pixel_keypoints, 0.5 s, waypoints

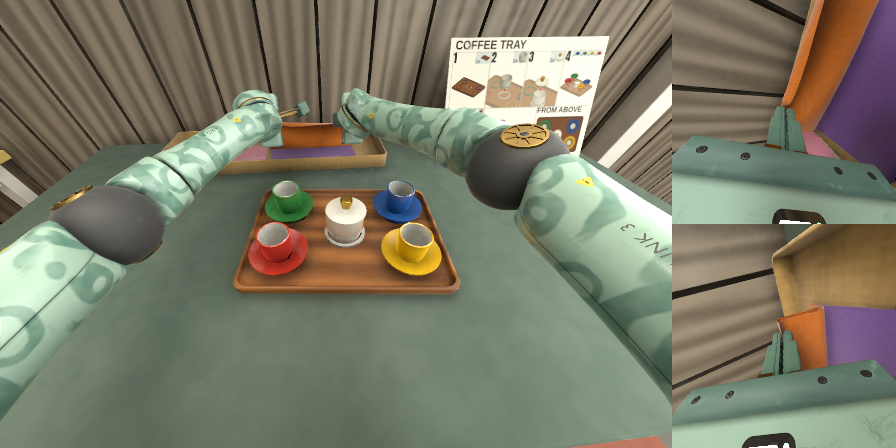R 29 -289 641, -10 -34 94, 4 94 34, 2. L -166 -277 623, -8 -35 93, 6 93 36, 2. Base. Head -6 46. Camera 344, 0 -70 -72

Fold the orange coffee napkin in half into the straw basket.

R517341481510346490510364490 L430347482440366491439348490 B500501500 E500500
